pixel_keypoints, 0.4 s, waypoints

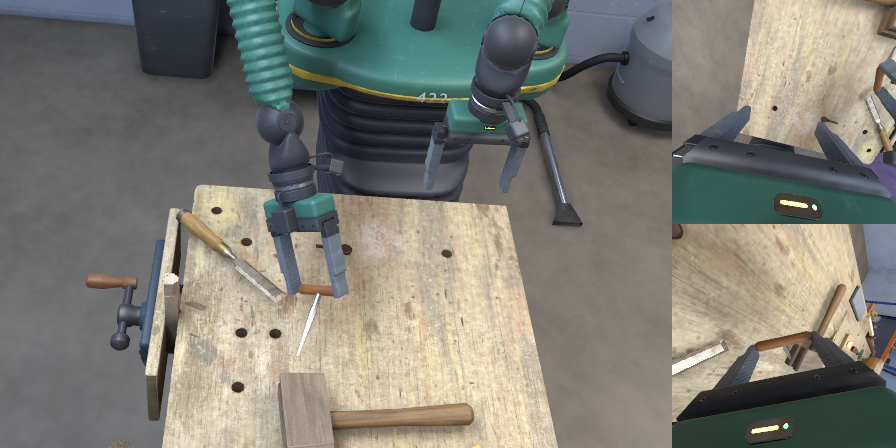R -30 97 1383, 20 96 21, 73 0 -69, 89. L 205 -67 1396, -12 68 72, -99 -3 -13, 110. Camera 1158, 12 -69 -72

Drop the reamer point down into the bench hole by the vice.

R440492473451595479470613470 L647347500589432500669437500
